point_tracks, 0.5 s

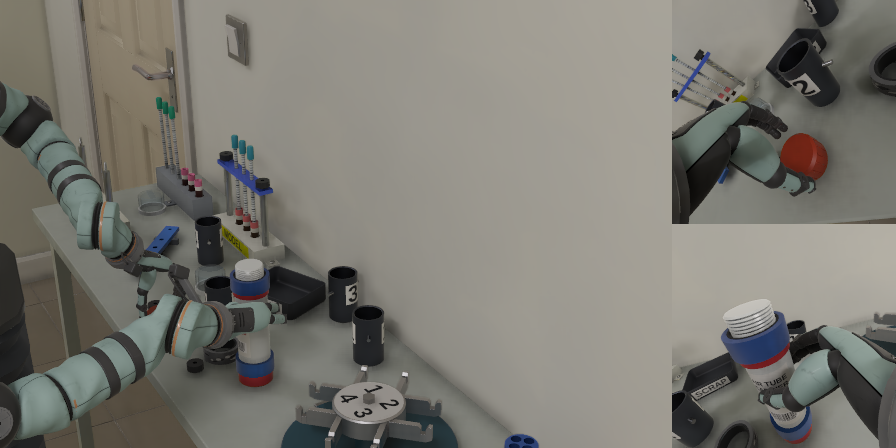R -127 137 1596, -6 10 99, 100 -5 6, 41, tips 14 13 104, 19 67 105, 4 67 105. L -295 136 1788, 2 91 41, -66 32 -68, 64, tips 13 -1 105, 18 -78 106, 4 -77 105. Base. Camera 1712, -2 -91 -41
0: (249.1, 312.7, 1.477)
1: (230.6, 315.3, 1.594)
2: (271.3, 313.0, 1.598)
3: (0.014, 0.013, 0.104)
4: (0.019, 0.067, 0.105)
5: (0.004, 0.067, 0.105)
10: (154.0, 239.0, 1.739)
11: (140.7, 312.9, 1.759)
12: (179.0, 294.6, 1.816)
13: (0.013, -0.001, 0.105)
14: (0.018, -0.078, 0.106)
15: (0.004, -0.077, 0.105)
base: (0.000, 0.000, 0.000)

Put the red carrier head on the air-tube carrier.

0: (249.1, 313.9, 1.478)
1: (235.6, 316.3, 1.596)
2: (266.3, 314.7, 1.599)
3: (0.016, 0.055, 0.087)
4: (0.017, 0.039, 0.098)
5: (0.003, 0.052, 0.101)
10: (155.1, 250.5, 1.749)
11: (145.1, 322.2, 1.773)
12: (176.9, 306.7, 1.821)
13: (0.013, -0.007, 0.105)
14: (0.018, -0.070, 0.105)
15: (0.004, -0.068, 0.105)
